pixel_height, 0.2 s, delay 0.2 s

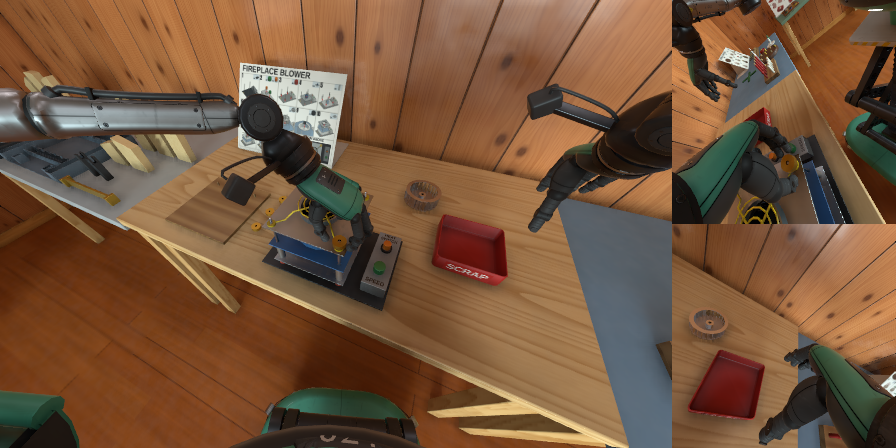R 349 267 278, 0 100 0, 63 0 78, 96, tips 15 -12 123, 21 106 124, 4 106 125, -13 107 122, -28 104 102. L 2 318 245, 0 100 2, -97 0 26, 33, tips 15 -23 124, 24 -70 125, 7 -71 125, -10 -40 66, -22 -39 60. Base. Head 4 41. Camera 488, -1 75 66, 100 1 0

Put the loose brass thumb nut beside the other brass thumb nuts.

R541203220 L338238169500600501499t499500500i500500500m500500500r500500500l501500499 B500500500
